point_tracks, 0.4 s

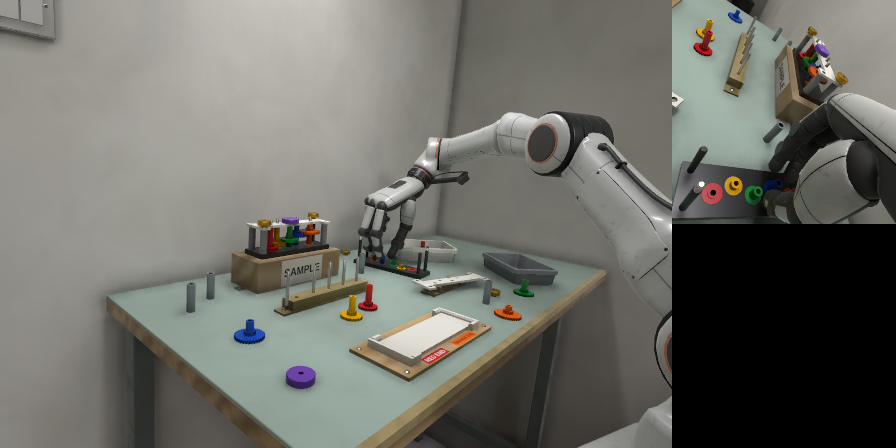R 121 67 1000, -16 98 12, -87 -8 -48, 20, tips 21 46 177, 33 88 178, 9 87 177, -14 57 94, -30 56 85. Base. Camera 1065, 7 -98 -17
0: (392.5, 201.9, 0.985)
1: (390.7, 250.5, 1.009)
2: (377.2, 249.7, 0.990)
3: (0.021, 0.046, 0.177)
4: (0.033, 0.088, 0.178)
5: (0.009, 0.087, 0.177)
6: (-0.014, 0.057, 0.094)
7: (-0.030, 0.056, 0.085)
base: (0.000, 0.000, 0.000)

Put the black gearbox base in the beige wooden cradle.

0: (391.7, 205.9, 0.987)
1: (389.9, 254.3, 1.012)
2: (376.5, 253.6, 0.992)
3: (0.022, 0.046, 0.176)
6: (-0.015, 0.057, 0.094)
